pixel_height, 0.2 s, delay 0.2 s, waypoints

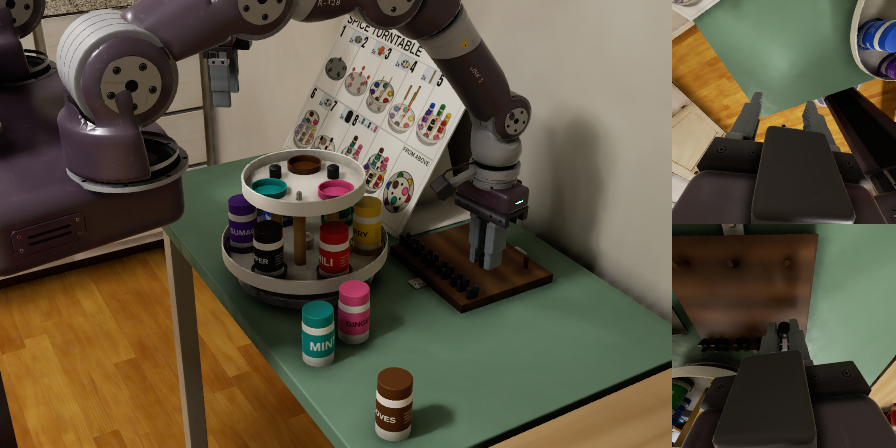R 222 647 1078, 0 100 0, 63 0 -77, 17. L -182 503 1368, 0 100 0, -8 0 -100, 60. Base. Camera 704, 0 48 88, 100 0 0

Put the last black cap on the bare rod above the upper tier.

R457221113500521500483 L225091200499501501500 B500500500
